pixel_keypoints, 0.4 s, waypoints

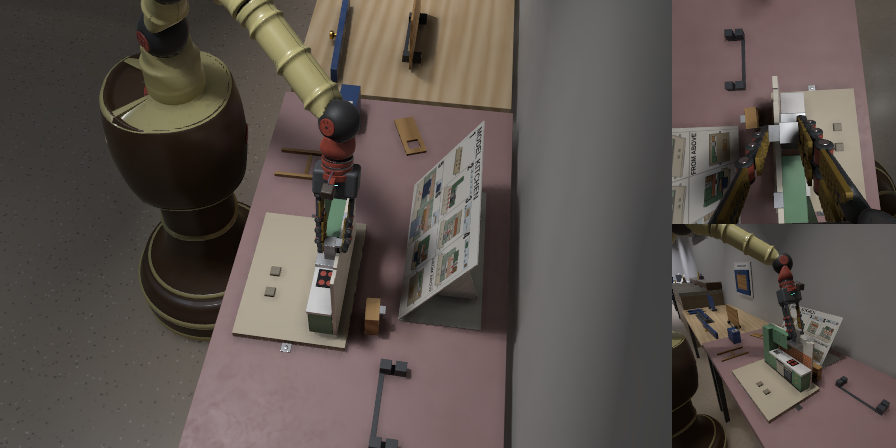R -5 36 1552, -4 84 53, -98 -13 13, 36. Base. Camera 1511, -2 -61 -79

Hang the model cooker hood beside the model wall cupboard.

R500454506509530506487525505 B500500500
